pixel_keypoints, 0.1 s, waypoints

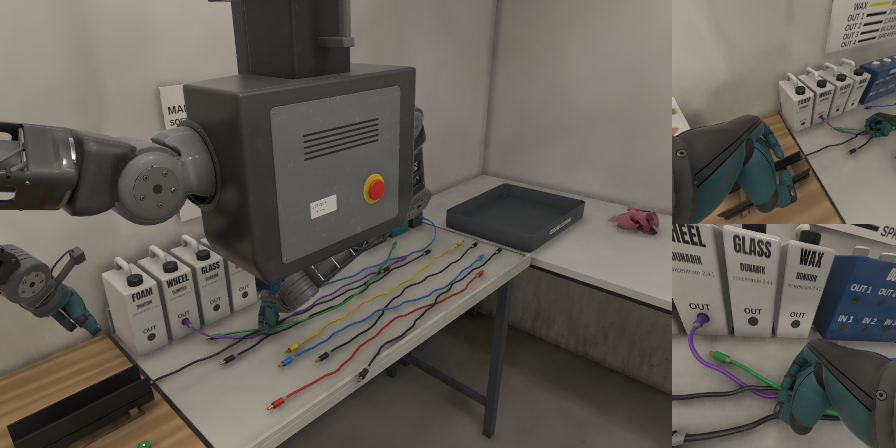R -202 292 1336, -35 91 24, -32 -36 88, 0, tips 18 37 107, 19 51 108, 6 44 70, -10 41 62. L -452 200 931, 46 75 47, 59 13 -79, 10, tips 17 -29 106, 18 -65 108, 7 -44 74, -10 -40 66. Base. Camera 789, -3 -92 -39

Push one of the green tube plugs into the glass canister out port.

R441588502428650500426644500t503522485i505481484m500500496r500500496 L216589501264658502260653498t499500500m500500500r500500500 B500500500
